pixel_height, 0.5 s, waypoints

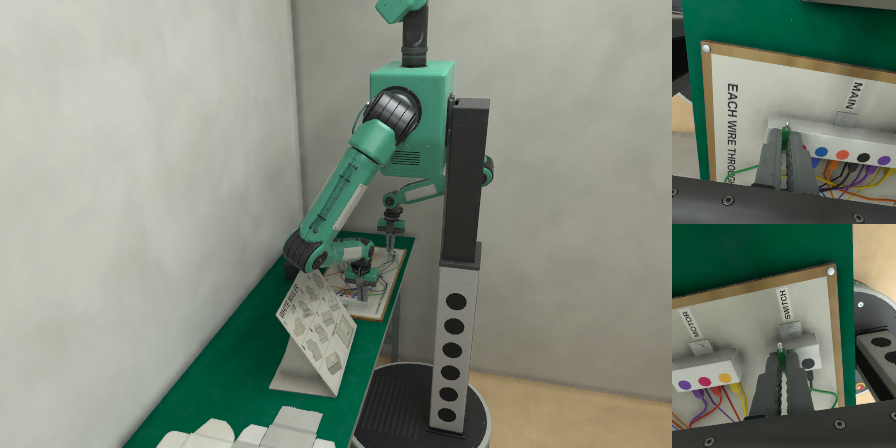R 204 950 1876, -5 99 -12, 95 1 -31, 6. L 68 951 1492, 4 99 14, -95 0 30, 6. Base. Camera 990, -1 41 91, 100 3 0

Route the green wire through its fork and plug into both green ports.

R387254029500497500494 L366292028500497500494 B500500500
